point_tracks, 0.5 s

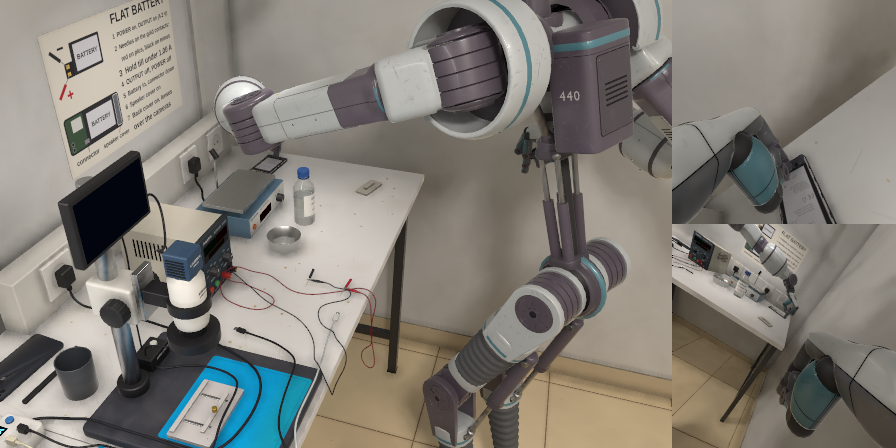R 529 -156 1746, -24 77 59, -91 -40 14, 0, tips 29 54 100, 26 60 154, 8 54 93. L -188 -221 1942, 0 84 54, -40 49 -77, 0, tips 30 -54 100, 26 -58 153, 8 -55 93. Base. Camera 872, 0 -85 -53
0: (545.3, 129.3, 1.675)
1: (529.6, 167.9, 1.744)
2: (522.7, 165.1, 1.747)
3: (0.029, 0.054, 0.100)
4: (0.026, 0.060, 0.154)
5: (0.008, 0.054, 0.093)
10: (271.8, 114.8, 1.877)
11: (272.3, 152.6, 1.934)
12: (275.4, 150.0, 1.950)
13: (0.030, -0.054, 0.100)
14: (0.026, -0.058, 0.153)
15: (0.008, -0.055, 0.093)
base: (0.000, 0.000, 0.000)

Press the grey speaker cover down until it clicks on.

0: (544.7, 129.0, 1.676)
1: (529.0, 167.6, 1.745)
2: (522.2, 164.8, 1.748)
3: (0.029, 0.055, 0.099)
4: (0.025, 0.060, 0.154)
10: (271.6, 116.2, 1.878)
11: (271.9, 154.0, 1.934)
12: (275.0, 151.4, 1.950)
13: (0.030, -0.055, 0.100)
14: (0.025, -0.063, 0.155)
